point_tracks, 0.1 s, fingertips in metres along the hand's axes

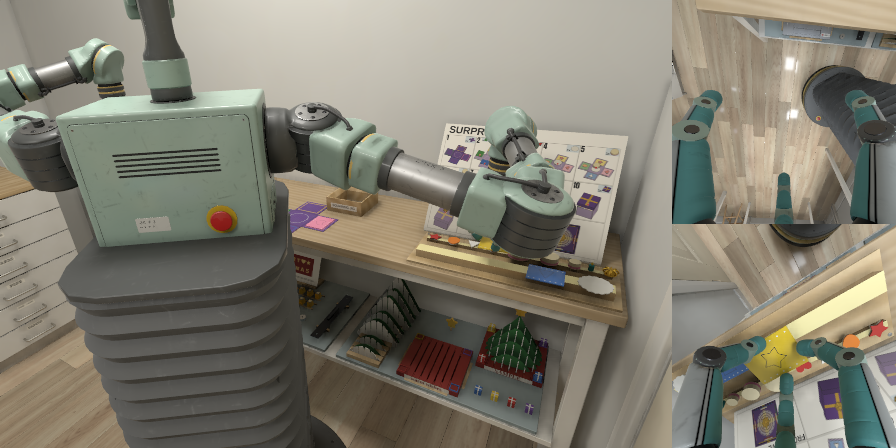R 341 29 886, 2 88 47, 0 -47 88, 46, tips 0 -32 147, 21 12 145, -30 21 147. L -551 -183 1073, 4 90 44, 99 -8 6, 142, tips 0 82 147, 71 -41 147, -71 -41 147. Base. Camera 1342, -4 -90 -44
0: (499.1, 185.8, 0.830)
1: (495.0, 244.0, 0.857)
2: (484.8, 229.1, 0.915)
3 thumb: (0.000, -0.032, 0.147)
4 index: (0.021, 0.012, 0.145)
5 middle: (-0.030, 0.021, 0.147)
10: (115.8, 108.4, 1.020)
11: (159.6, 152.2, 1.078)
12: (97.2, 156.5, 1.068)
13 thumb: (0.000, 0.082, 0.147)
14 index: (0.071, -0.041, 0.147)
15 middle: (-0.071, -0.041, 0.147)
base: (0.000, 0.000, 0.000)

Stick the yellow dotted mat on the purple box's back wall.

0: (474.2, 174.3, 0.854)
1: (469.7, 229.6, 0.888)
2: (463.2, 219.0, 0.933)
3 thumb: (0.000, -0.026, 0.145)
5 middle: (-0.024, 0.014, 0.145)
10: (115.7, 108.3, 1.020)
11: (159.6, 152.2, 1.079)
12: (97.2, 156.5, 1.068)
